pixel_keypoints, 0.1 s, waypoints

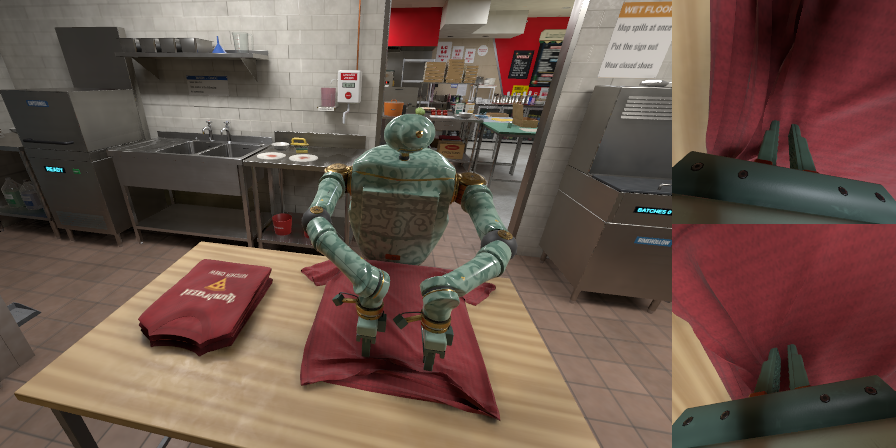R 81 334 811, -2 92 38, 19 -37 91, 12. L 235 354 776, -1 93 38, 20 -37 91, 15. Base. Camera 1467, 2 -90 -43

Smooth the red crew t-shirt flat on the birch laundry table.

R532631501528694495530678504 L596651501589696507591716498 B500500500
